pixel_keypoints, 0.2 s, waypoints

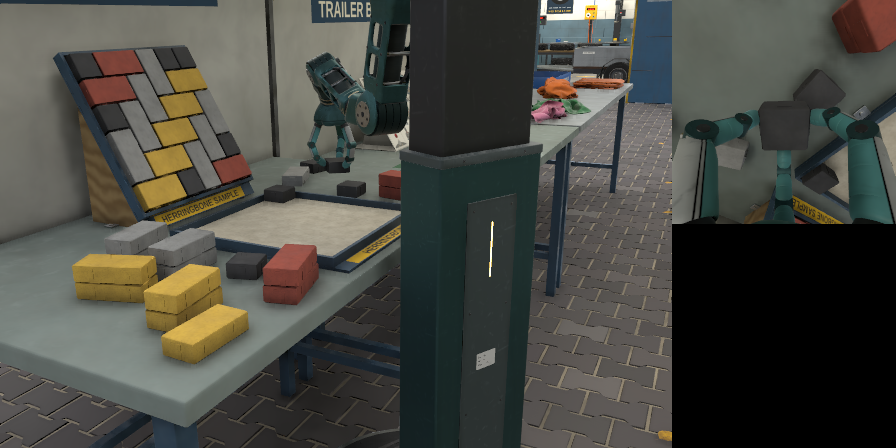R -3 -162 1668, 3 95 30, -30 29 -91, 56, tips 0 -39 152, 35 20 152, -26 15 150. Base. Camera 414, -2 -96 -29

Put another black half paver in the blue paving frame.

R483335480486404477482411483t500529489i465480483m525486487 B500500500
